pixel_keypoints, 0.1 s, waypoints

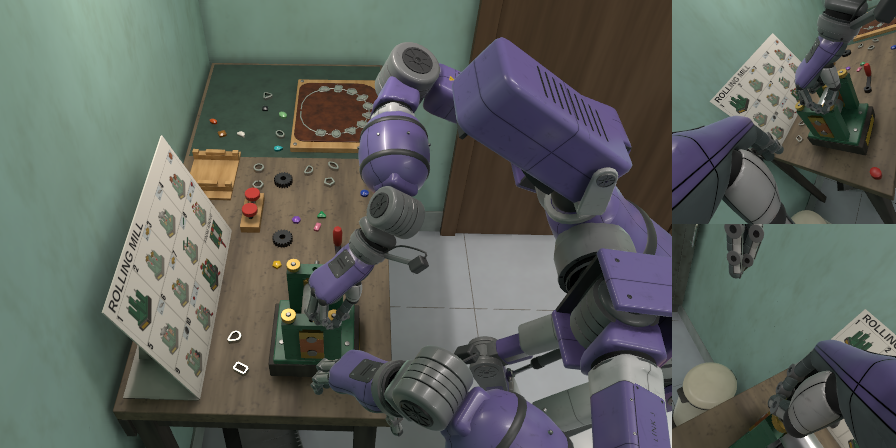R -2 159 1071, -4 69 72, -89 30 -34, 0, tips 27 52 118, 23 56 124, 7 62 126, -10 43 56. L 38 249 885, 1 67 74, 75 49 -45, 96, tips 15 12 123, 21 -106 124, 4 -106 125, -13 -107 122. Base. Camera 1095, -1 -67 -74

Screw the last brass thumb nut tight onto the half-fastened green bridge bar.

R502563496506627498493635496t491505498i498493497m499486494r500499500 L529695501560799500496724500 B500500500
